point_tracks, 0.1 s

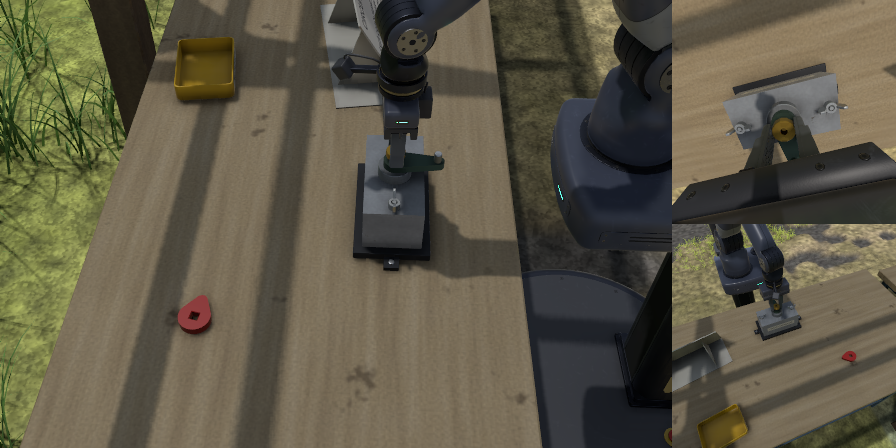R 91 -110 1191, 0 66 75, 1 -75 66, 29. Base. Camera 958, -1 -66 -75
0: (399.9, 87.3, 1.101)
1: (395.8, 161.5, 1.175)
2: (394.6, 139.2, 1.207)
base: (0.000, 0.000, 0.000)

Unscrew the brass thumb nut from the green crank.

0: (400.0, 87.5, 1.100)
1: (390.3, 164.6, 1.170)
2: (400.2, 136.5, 1.210)
